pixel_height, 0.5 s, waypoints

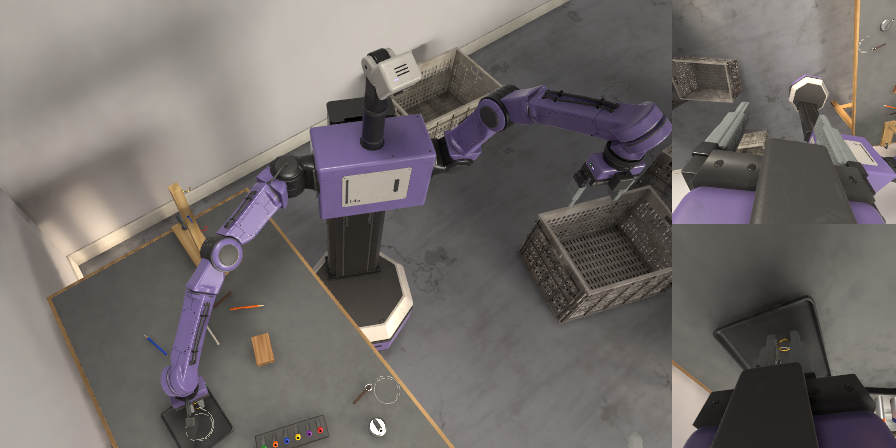R -415 1472 334, -4 100 -8, 88 7 46, 19. L 552 862 631, 0 100 0, -99 0 -17, 94. Base. Camera 1503, 0 84 54, 100 1 0

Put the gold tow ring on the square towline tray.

R196405017500500500497 L591195641 B500500500
